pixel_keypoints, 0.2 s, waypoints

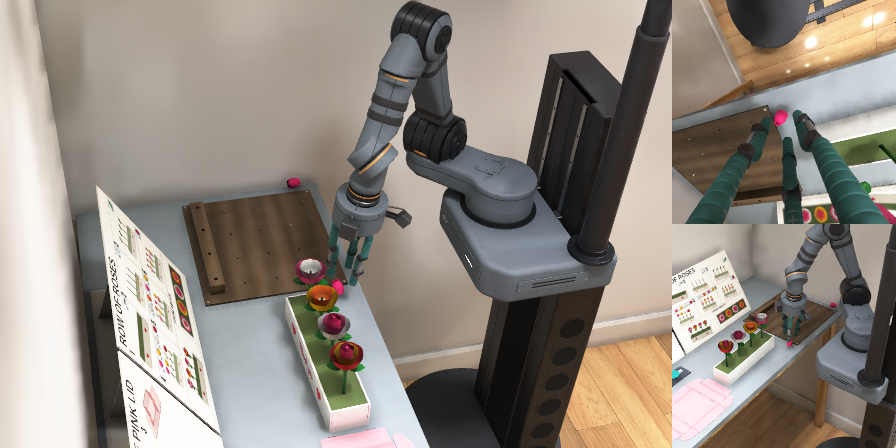R 18 94 1890, -16 73 66, 64 59 -50, 40. Base. Camera 1332, 5 -77 -63

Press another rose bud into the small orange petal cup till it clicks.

R518510504498561504517588504 B500500500
